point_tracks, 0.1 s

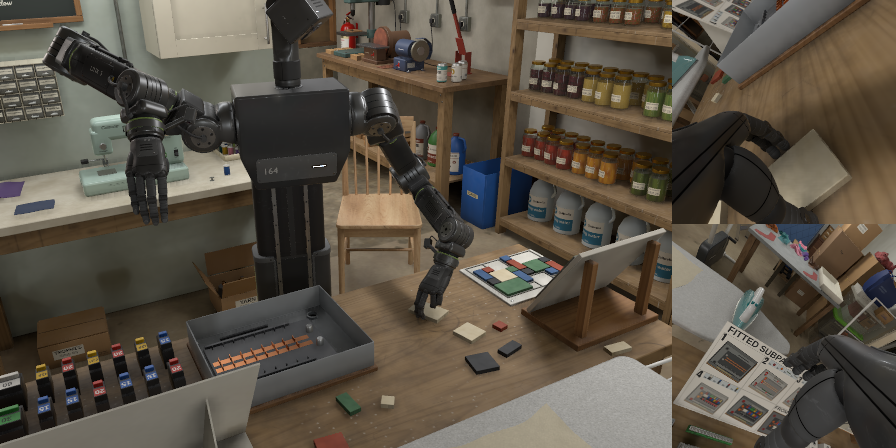R -296 -30 1019, 3 91 41, 22 39 -89, 81, tips 13 -10 103, 18 89 104, 3 90 105, -11 90 102, -24 88 86. L 236 215 1524, 3 91 41, 65 -33 69, 62, tips 13 -1 105, 20 -76 106, 5 -76 105, -8 -34 55, -18 -33 50. Base. Camera 837, -3 -91 -41
0: (150.2, 137.1, 0.970)
1: (162.5, 195.1, 1.064)
2: (160.0, 216.7, 0.974)
3: (0.013, -0.010, 0.103)
4: (0.018, 0.089, 0.104)
5: (0.003, 0.090, 0.105)
6: (-0.011, 0.090, 0.102)
7: (-0.024, 0.088, 0.086)
10: (429.1, 265.6, 1.475)
11: (436.2, 300.4, 1.552)
12: (418.7, 314.1, 1.496)
13: (0.013, -0.001, 0.105)
14: (0.020, -0.076, 0.106)
15: (0.005, -0.076, 0.105)
16: (-0.008, -0.034, 0.055)
17: (-0.018, -0.033, 0.050)
base: (0.000, 0.000, 0.000)

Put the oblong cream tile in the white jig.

0: (150.1, 137.1, 0.970)
1: (162.5, 195.1, 1.064)
2: (159.9, 216.7, 0.974)
10: (429.2, 266.4, 1.476)
11: (434.0, 302.9, 1.545)
12: (421.2, 313.0, 1.504)
13: (0.012, -0.010, 0.105)
14: (0.020, -0.073, 0.106)
15: (0.005, -0.072, 0.105)
17: (-0.018, -0.033, 0.049)
